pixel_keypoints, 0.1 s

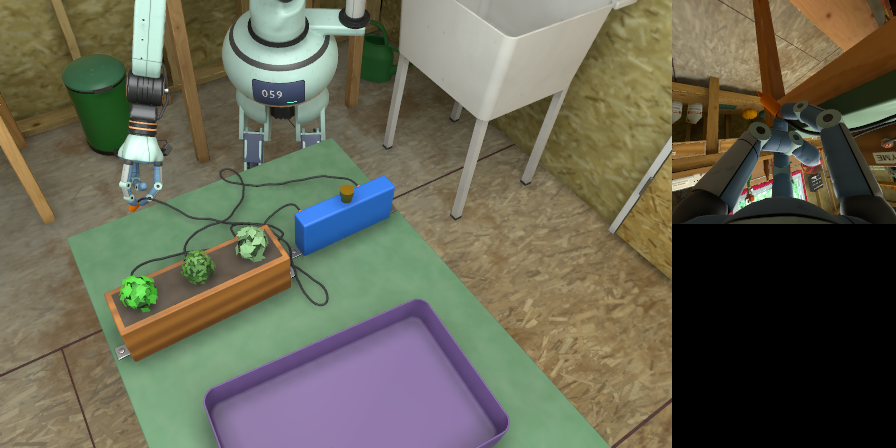R -450 -53 1236, -14 97 19, 64 23 -73, 15, tips 0 29 102, 8 -1 144, -9 0 144. Base. Camera 1723, 4 -64 -77

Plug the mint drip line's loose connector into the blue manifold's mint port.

R305367481298445476303449482t500500500i483499491m516498491 B500500500
